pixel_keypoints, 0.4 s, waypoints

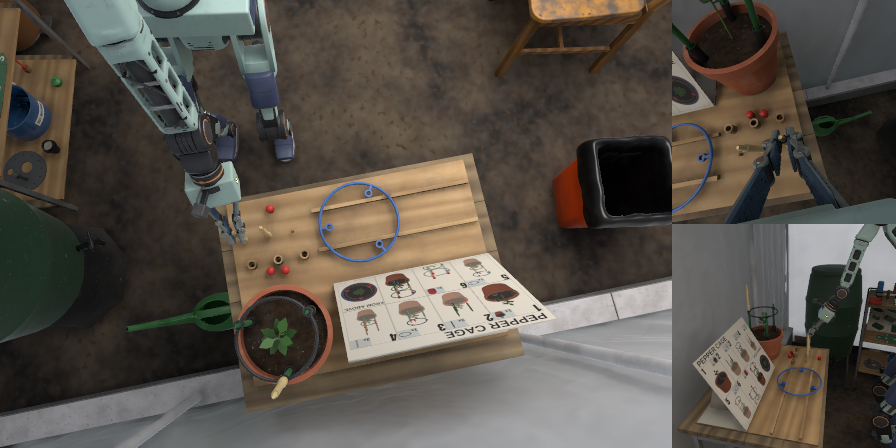R -226 23 990, 12 65 75, -97 23 -4, 10. Base. Camera 1097, 0 -17 -99

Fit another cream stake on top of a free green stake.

R372457406396515415387518415
